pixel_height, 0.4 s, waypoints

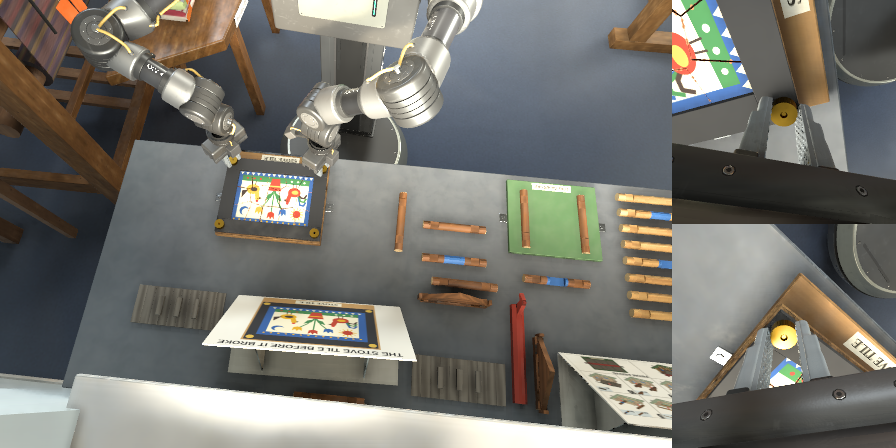R -282 1125 615, 0 100 0, 69 0 72, 24. L -30 1126 590, 0 100 0, 57 0 82, 24. Base. Camera 1179, 1 94 35, 100 -1 0

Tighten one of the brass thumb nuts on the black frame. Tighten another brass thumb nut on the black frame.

R231158053500569501491 L321167053500569500490 B500500500
